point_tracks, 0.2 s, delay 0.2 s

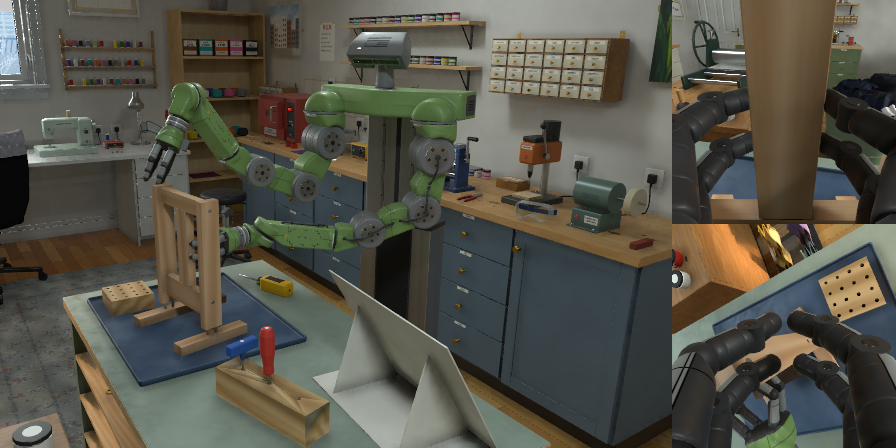R -504 -127 1684, -35 92 -16, -21 9 97, 3, tips 18 -9 147, 18 10 147, -18 15 147, -18 -10 147. L -389 61 1604, -71 15 -68, -70 -20 69, 42, tips 19 31 143, 18 -28 144, -18 -27 144, -18 31 145. Base. Camera 747, 2 -96 -28
0: (169.5, 138.0, 1.704)
1: (152.0, 176.4, 1.673)
2: (152.7, 177.7, 1.696)
3: (0.018, -0.009, 0.147)
4: (0.018, 0.010, 0.147)
5: (-0.018, 0.015, 0.147)
6: (-0.018, -0.010, 0.147)
10: (225.3, 238.7, 1.686)
11: (180.8, 243.7, 1.625)
12: (193.4, 249.1, 1.582)
13: (0.019, 0.031, 0.143)
14: (0.018, -0.028, 0.144)
15: (-0.018, -0.027, 0.144)
16: (-0.018, 0.031, 0.145)
base: (0.000, 0.000, 0.000)

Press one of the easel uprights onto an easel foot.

0: (172.4, 128.3, 1.635)
1: (156.0, 169.7, 1.615)
2: (152.9, 168.8, 1.630)
3: (0.019, -0.004, 0.147)
4: (0.018, 0.004, 0.147)
5: (-0.018, 0.007, 0.146)
6: (-0.018, -0.004, 0.147)
10: (225.4, 240.1, 1.687)
11: (182.5, 246.1, 1.621)
12: (192.1, 250.0, 1.589)
13: (0.018, -0.017, 0.117)
14: (0.018, 0.032, 0.101)
15: (-0.019, 0.031, 0.101)
16: (-0.018, -0.032, 0.100)
